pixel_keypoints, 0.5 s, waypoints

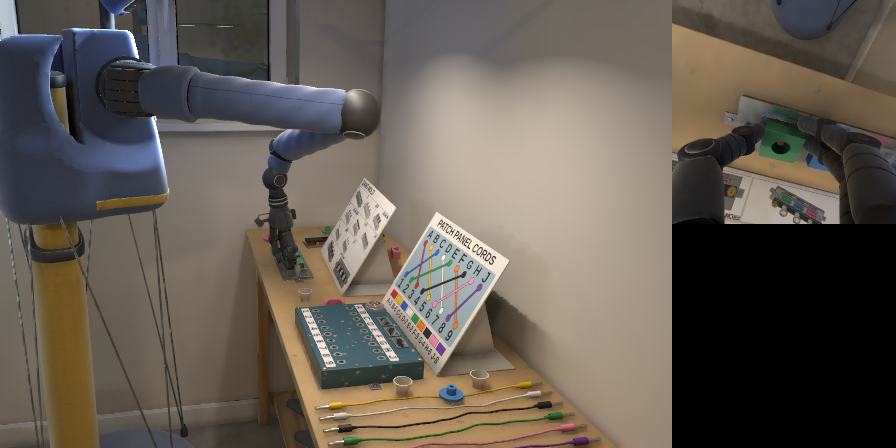R -157 108 2028, 11 94 33, -44 -25 86, 45, tips 0 -36 176, 15 27 177, -15 36 178. Base. Camera 1566, 2 -96 -27

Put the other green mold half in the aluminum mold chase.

R445497501453554504447547498t500503499i500500500m500496499
